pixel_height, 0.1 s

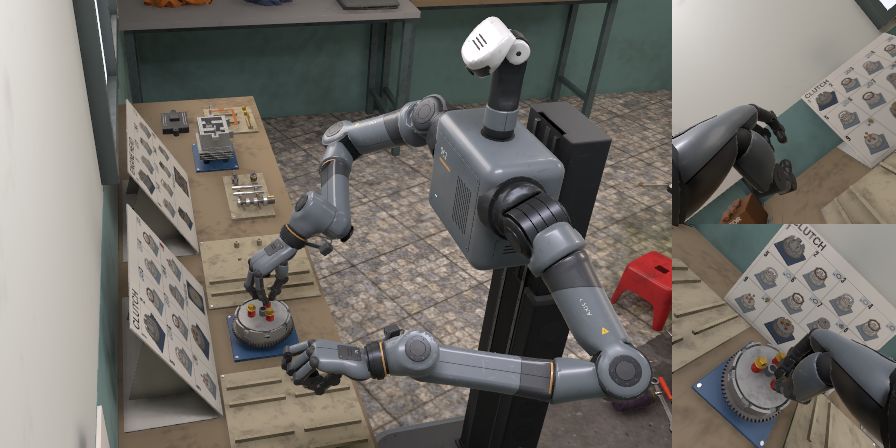R -112 1062 1297, -4 100 -4, -91 -5 -40, 3, tips 17 38 123, 24 54 125, 6 60 125, -13 42 59. L -34 956 936, -65 75 -4, 75 66 5, 13, tips 17 -26 108, 26 -67 110, 6 -44 75, -13 -40 67. Base. Camera 1154, 2 55 83, 100 -4 0

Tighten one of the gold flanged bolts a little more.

R266295091500521500497t504522491i499487494m500487493r500500500 L295380198t500500500i500500500m500500500r500500499 B500500500
